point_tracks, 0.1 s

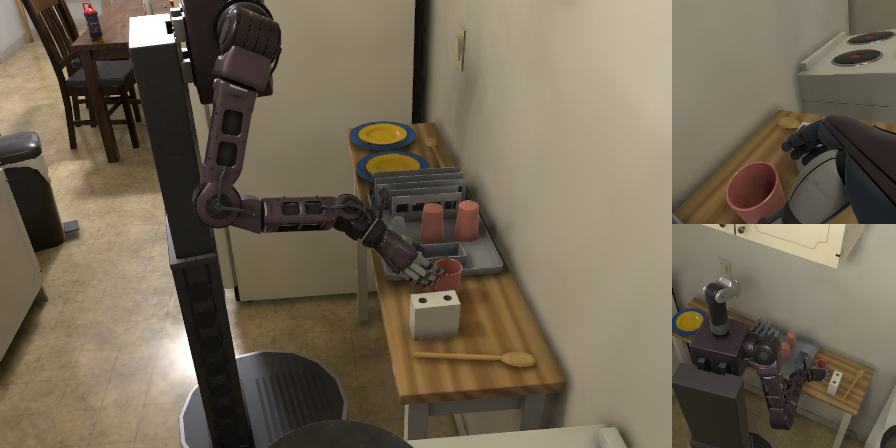R 194 77 1273, 78 32 53, 31 54 -78, 74, tips 13 -4 104, 18 83 106, 3 83 105, -10 83 102, -23 81 89. Base. Camera 871, -4 -84 -54
0: (385.8, 242.2, 1.210)
1: (419.1, 247.0, 1.310)
2: (438.4, 273.6, 1.237)
3: (0.013, -0.004, 0.104)
4: (0.018, 0.083, 0.106)
5: (0.003, 0.083, 0.105)
6: (-0.010, 0.083, 0.102)
7: (-0.023, 0.081, 0.089)
base: (0.000, 0.000, 0.000)

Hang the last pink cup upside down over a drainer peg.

0: (382.9, 246.7, 1.221)
1: (419.8, 253.3, 1.314)
2: (436.2, 279.4, 1.237)
3: (0.012, -0.004, 0.104)
7: (-0.023, 0.083, 0.088)
